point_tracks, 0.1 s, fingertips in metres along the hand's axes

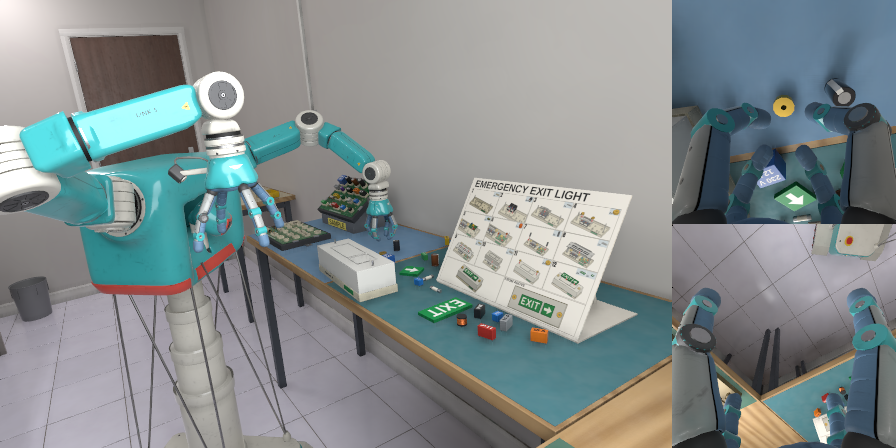R -154 14 725, 12 96 25, 77 -25 59, 126, tips 0 -73 123, 72 0 123, 0 72 123, -72 0 123. L 151 40 1468, 10 96 25, 50 -26 82, 43, tips 0 33 122, 24 0 121, 0 -24 120, -24 0 121. Base. Camera 486, -11 -96 -25
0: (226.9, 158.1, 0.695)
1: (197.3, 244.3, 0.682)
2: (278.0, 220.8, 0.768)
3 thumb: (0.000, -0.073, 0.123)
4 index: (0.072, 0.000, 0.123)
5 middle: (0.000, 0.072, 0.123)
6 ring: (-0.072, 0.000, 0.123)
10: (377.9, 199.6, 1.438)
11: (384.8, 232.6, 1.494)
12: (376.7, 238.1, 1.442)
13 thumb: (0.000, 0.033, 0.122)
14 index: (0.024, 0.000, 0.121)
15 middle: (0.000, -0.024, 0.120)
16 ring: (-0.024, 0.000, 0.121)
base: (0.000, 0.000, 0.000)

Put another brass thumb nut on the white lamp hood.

10: (378.0, 199.8, 1.438)
11: (384.1, 233.3, 1.489)
12: (377.6, 237.7, 1.447)
13 thumb: (0.000, 0.027, 0.122)
14 index: (0.021, 0.000, 0.121)
15 middle: (0.000, -0.021, 0.120)
16 ring: (-0.021, 0.000, 0.121)
